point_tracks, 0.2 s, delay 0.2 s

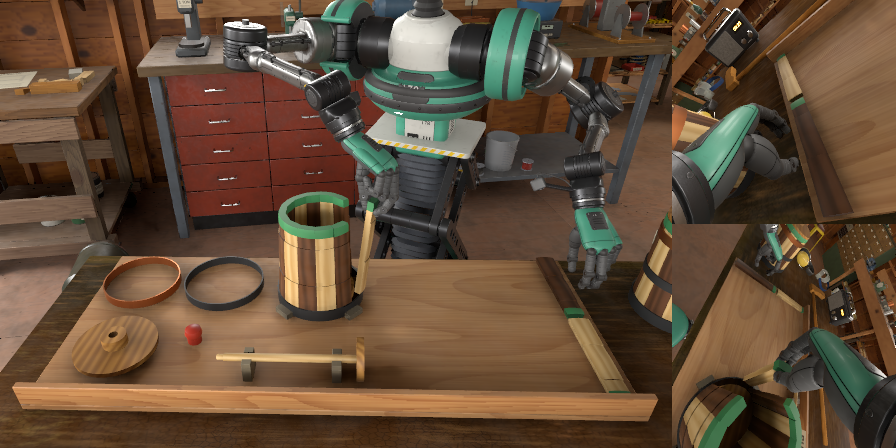R 67 -35 939, -11 91 40, 94 23 -26, 9, tips 15 36 125, 21 60 127, 4 60 127, -10 40 66, -22 39 60. L 499 103 1039, 0 86 52, -10 -51 85, 41, tips 15 -19 125, 24 -74 125, 7 -74 126, -10 -41 66, -21 -39 59. Base. Camera 1440, -1 -86 -52
0: (380.8, 140.9, 0.891)
1: (363.9, 202.2, 0.943)
2: (378.9, 205.6, 0.936)
3: (0.015, 0.036, 0.125)
4: (0.021, 0.060, 0.127)
5: (0.004, 0.060, 0.127)
6: (-0.010, 0.040, 0.066)
7: (-0.022, 0.039, 0.060)
10: (594.0, 223.4, 0.977)
11: (571.2, 264.8, 1.064)
12: (586.2, 282.5, 1.013)
13: (0.015, -0.019, 0.125)
14: (0.024, -0.074, 0.125)
15: (0.007, -0.074, 0.126)
16: (-0.010, -0.041, 0.066)
17: (-0.021, -0.039, 0.059)
base: (0.000, 0.000, 0.000)

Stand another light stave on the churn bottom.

0: (377.3, 142.1, 0.890)
1: (362.3, 203.0, 0.944)
2: (372.5, 205.6, 0.939)
3: (0.015, 0.050, 0.121)
4: (0.021, 0.054, 0.126)
5: (0.005, 0.053, 0.125)
7: (-0.021, 0.039, 0.060)
10: (591.5, 232.7, 0.988)
11: (569.5, 272.8, 1.076)
12: (584.1, 290.7, 1.024)
13: (0.015, -0.018, 0.125)
14: (0.023, -0.074, 0.125)
